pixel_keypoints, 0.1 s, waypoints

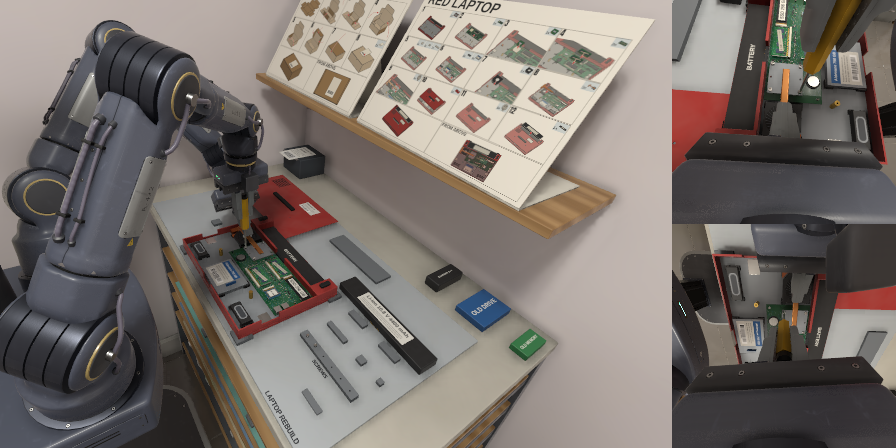R -219 -29 874, -10 83 56, 73 -32 60, 16. L -231 19 962, 35 94 -7, -81 26 -53, 0. Base. Camera 620, 10 -83 -55

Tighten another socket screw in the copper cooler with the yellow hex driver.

R406413501404483509412481493 L396447501408512501415509501 B500500500
